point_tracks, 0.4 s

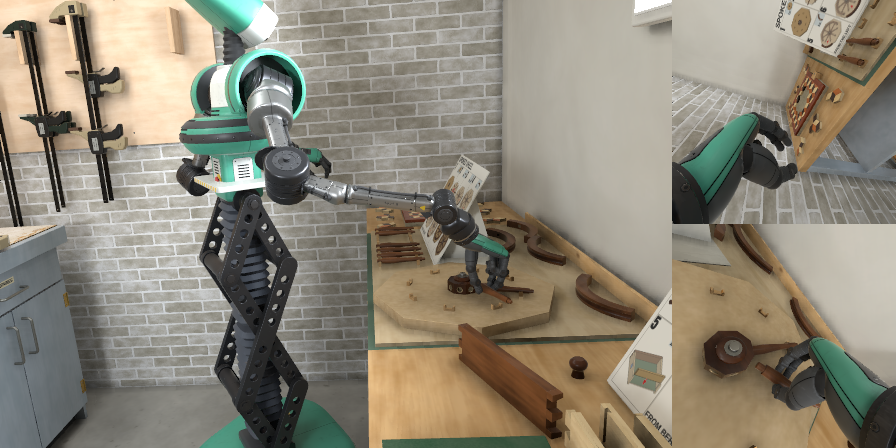R 328 137 1164, 8 97 21, 94 -15 31, 15, tips 16 31 124, 24 62 126, 6 61 125, -10 42 59, -22 40 54. L -58 -186 2035, 34 66 67, -94 28 20, 26, tips 15 -26 124, 24 -67 126, 7 -68 125, -10 -41 66, -21 -39 59. Base. Camera 1344, -7 -97 -23
0: (483.3, 232.4, 1.139)
1: (477.8, 287.0, 1.158)
2: (491.4, 284.1, 1.169)
3: (0.016, 0.031, 0.124)
4: (0.024, 0.062, 0.126)
5: (0.006, 0.061, 0.125)
6: (-0.010, 0.042, 0.059)
7: (-0.022, 0.040, 0.054)
10: (308.1, 151.1, 1.955)
11: (314.2, 176.3, 2.040)
12: (325.4, 172.8, 2.030)
13: (0.015, -0.026, 0.124)
14: (0.024, -0.067, 0.126)
15: (0.007, -0.068, 0.125)
16: (-0.010, -0.041, 0.066)
17: (-0.021, -0.039, 0.059)
base: (0.000, 0.000, 0.000)

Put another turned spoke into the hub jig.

0: (481.5, 239.3, 1.148)
1: (479.3, 293.0, 1.168)
2: (487.0, 291.3, 1.174)
3: (0.017, 0.037, 0.123)
4: (0.024, 0.059, 0.125)
5: (0.006, 0.059, 0.124)
6: (-0.010, 0.042, 0.058)
7: (-0.021, 0.040, 0.054)
13: (0.015, -0.027, 0.124)
